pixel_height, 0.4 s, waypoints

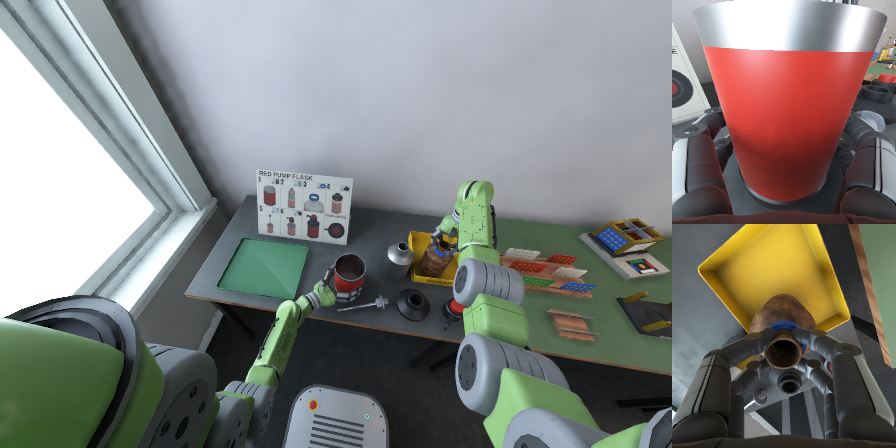R 402 683 486, 0 100 -1, 78 -1 -62, 17, tips 20 -17 145, 18 17 146, -18 15 146, -18 -17 146. L 49 796 412, 80 13 59, 59 0 -81, 103, tips 18 61 147, 18 -59 147, -18 -58 147, -18 60 147. Base. Camera 853, 0 75 66, 100 0 0

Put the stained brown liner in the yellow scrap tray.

R443245169500500500504t500497501i500502501m500502500r500499500 L348278057500500500485t500461498i500562487m500561489r500439489 B500500500
